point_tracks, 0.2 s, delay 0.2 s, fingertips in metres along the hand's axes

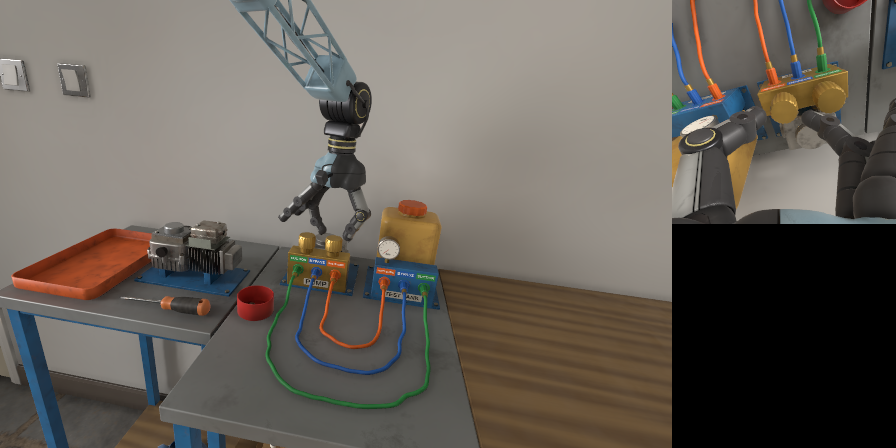R -2 11 816, -8 93 35, -89 -23 40, 43, tips 0 -34 175, 30 122 160, 0 32 178, -30 121 160. Camera 457, 8 -93 -35
0: (338.3, 176.8, 0.774)
1: (346.3, 230.9, 0.803)
2: (322.0, 224.6, 0.828)
3 thumb: (0.000, -0.034, 0.175)
4 index: (0.030, 0.122, 0.160)
5 middle: (0.000, 0.032, 0.178)
6 ring: (-0.030, 0.121, 0.160)

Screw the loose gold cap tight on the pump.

0: (338.2, 177.7, 0.774)
1: (347.1, 228.3, 0.824)
2: (320.5, 228.9, 0.807)
3 thumb: (0.000, -0.035, 0.176)
4 index: (0.030, 0.124, 0.158)
6 ring: (-0.030, 0.125, 0.157)
